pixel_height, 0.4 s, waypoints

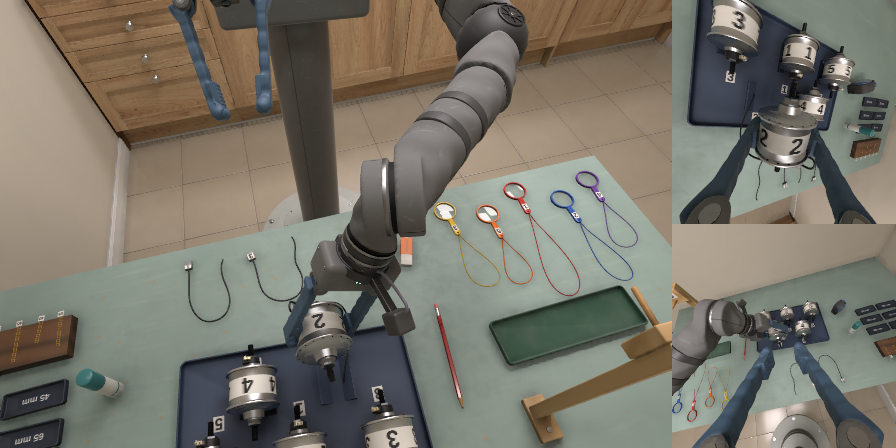R -119 289 357, 13 72 -69, -99 3 -15, 32. L -47 551 184, -38 89 -27, -89 -43 -17, 66. Camera 685, -4 83 55, 100 4 0

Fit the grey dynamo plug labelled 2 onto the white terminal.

R240103396500501500500 L332365060498500498491
